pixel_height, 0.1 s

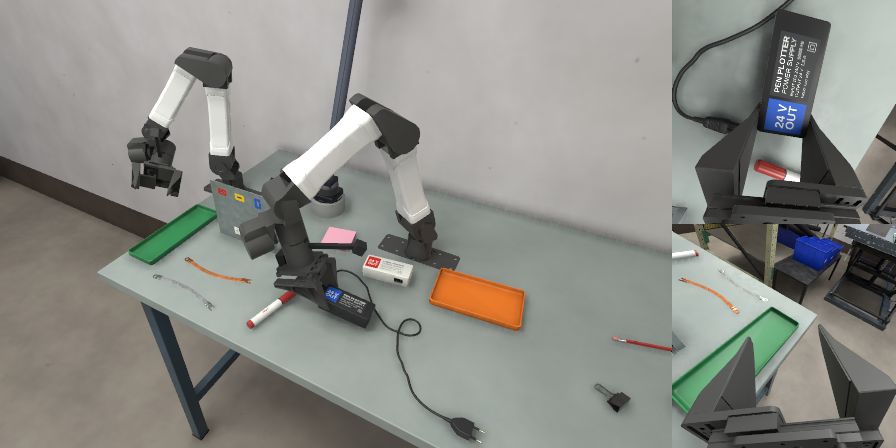R -478 574 936, 3 32 -95, -92 -35 -15, 75. L -12 649 622, 23 96 -15, -38 -5 -92, 50. Camera 693, 0 59 80, 100 0 0

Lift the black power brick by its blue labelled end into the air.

L332294051501484505490
